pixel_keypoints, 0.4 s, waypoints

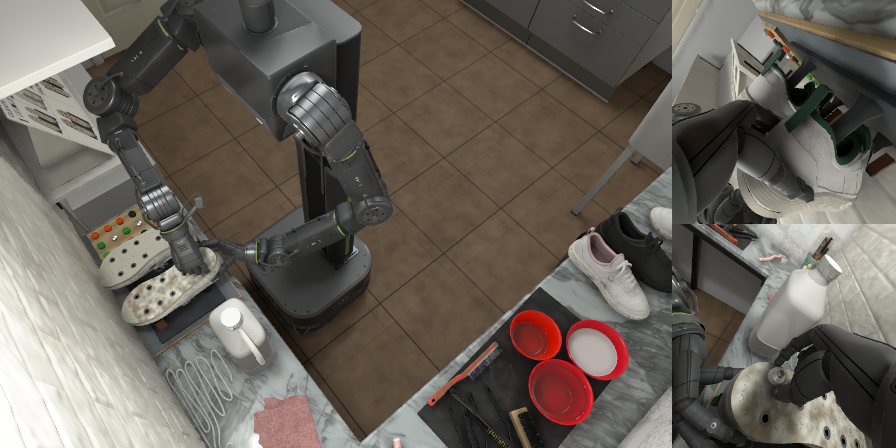R -334 104 1184, 5 44 90, 43 80 -42, 12, tips 7 22 105, 19 56 106, 6 38 58, -9 35 52, -18 34 47. L -348 111 1252, -76 53 -38, 65 66 -37, 66, tips 12 7 104, 17 -70 106, 3 -74 105, -10 -75 102, -23 -72 92. Base. Camera 1271, 0 -49 -87

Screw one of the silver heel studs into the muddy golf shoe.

R351532500365555498368565503t502517498i500483496m500500500r500500500l500500500 L406524500375575502360547498t500467502i500517497m501516497r500505500l500503501 B500500500
